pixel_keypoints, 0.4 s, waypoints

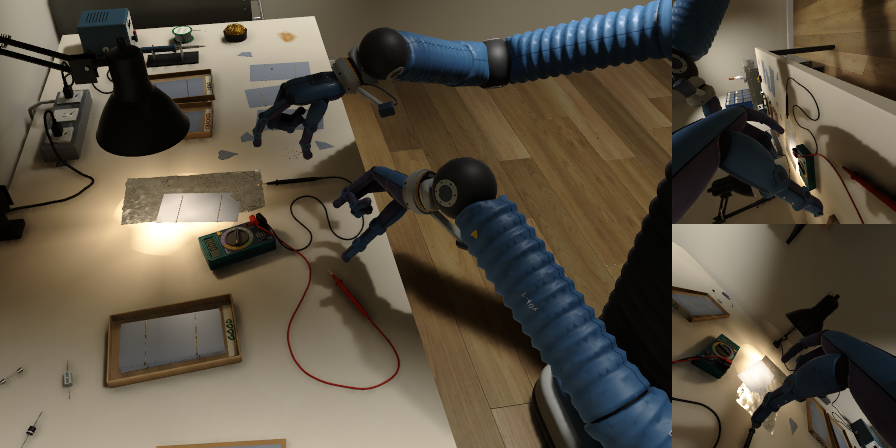R -92 -137 1093, -44 75 49, -84 -16 -52, 56, tips 15 -8 141, 15 91 142, 6 34 81, -9 32 70. L 13 5 1000, -76 53 38, 10 68 -73, 75, tips 16 21 141, 15 -104 143, 7 -34 80, -9 -31 70. Camera 1515, 0 -73 -68

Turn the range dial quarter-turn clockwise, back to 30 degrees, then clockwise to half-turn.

done
